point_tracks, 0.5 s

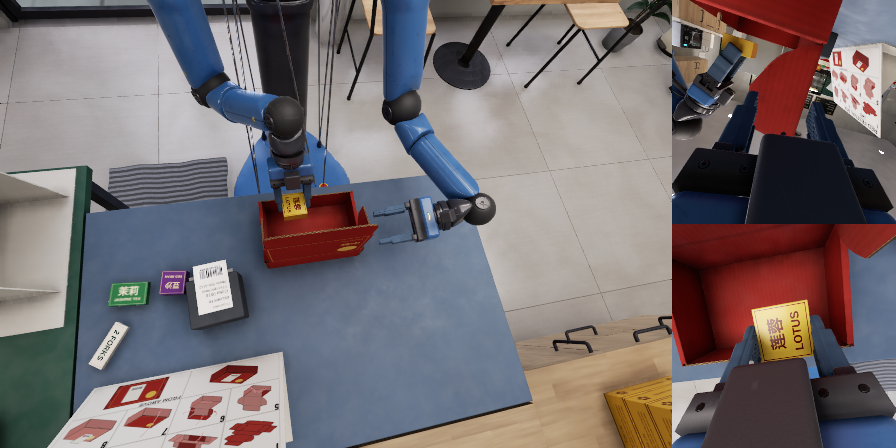R -104 -52 761, -2 69 73, -97 15 -18, 56. L 106 8 730, -98 19 7, 17 97 -19, 56. Base. Camera 843, 11 -31 -94
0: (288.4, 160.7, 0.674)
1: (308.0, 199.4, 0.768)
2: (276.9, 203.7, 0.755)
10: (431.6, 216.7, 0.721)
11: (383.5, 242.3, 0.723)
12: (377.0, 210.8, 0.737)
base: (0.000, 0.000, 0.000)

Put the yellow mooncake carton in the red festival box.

0: (314.5, 193.6, 0.675)
1: (329.0, 228.8, 0.767)
2: (301.5, 232.4, 0.757)
10: (431.7, 216.7, 0.721)
11: (383.6, 242.3, 0.723)
12: (377.1, 210.8, 0.737)
